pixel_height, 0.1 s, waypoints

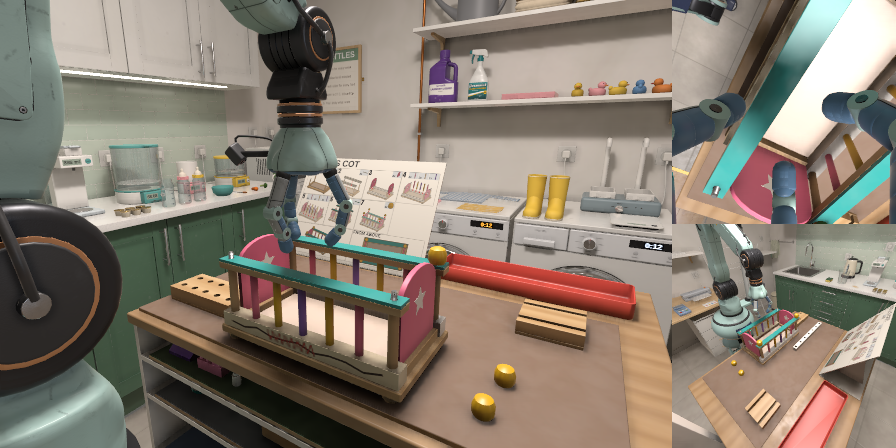R -46 148 524, 0 100 0, 55 0 83, 57, tips 0 -37 147, 32 18 147, -32 18 146. Base. Camera 354, 0 24 97, 100 1 0

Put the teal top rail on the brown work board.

R303255177501498500501i501500500m500500500 B500500500
